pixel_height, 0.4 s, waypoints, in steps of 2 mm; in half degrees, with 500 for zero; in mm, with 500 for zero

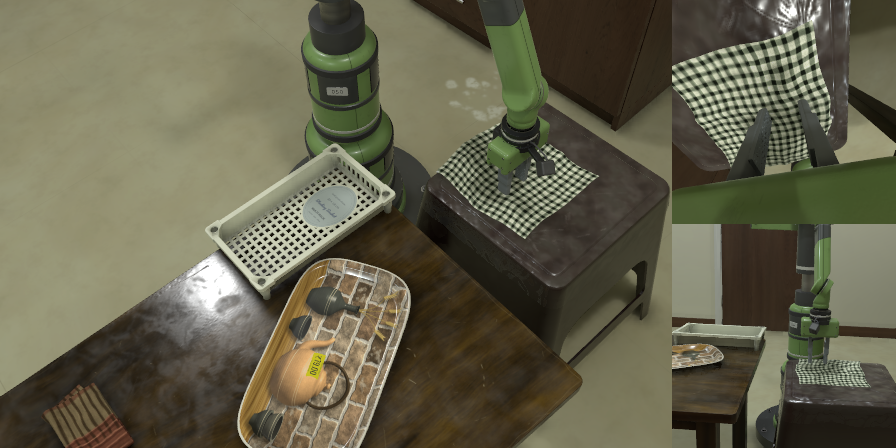R 228 1137 875, 1 100 -1, -76 0 -65, 36. Camera 1648, -7 81 58, 100 9 0

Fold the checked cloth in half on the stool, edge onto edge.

R487187252501500501493
